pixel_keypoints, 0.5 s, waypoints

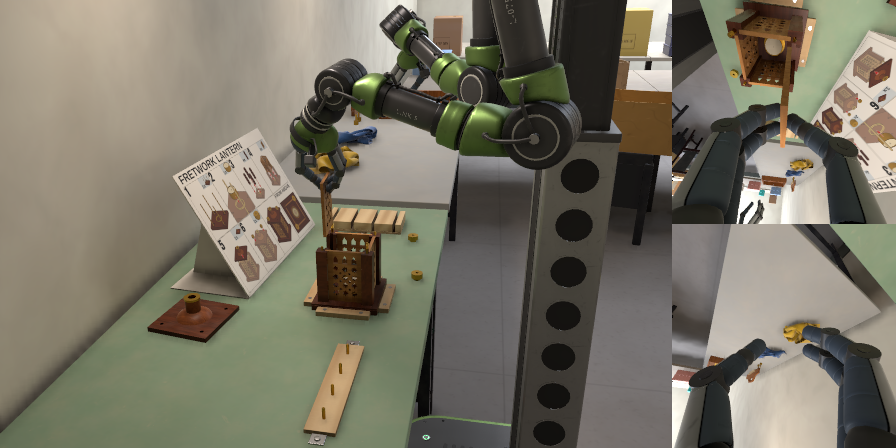R 194 -377 1800, -12 63 77, -90 27 -36, 40, tips 0 -29 146, 12 28 147, -12 28 147. L -22 -83 1272, 16 70 69, -97 0 23, 1, tips 0 10 145, 12 -9 146, -12 -8 147. Base. Camera 1441, -3 -93 -38

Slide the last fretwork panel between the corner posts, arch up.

R576246501t500500500i500500500m500500500 L478389510485457510492457511t500491497i500508497m500508496 B500501500
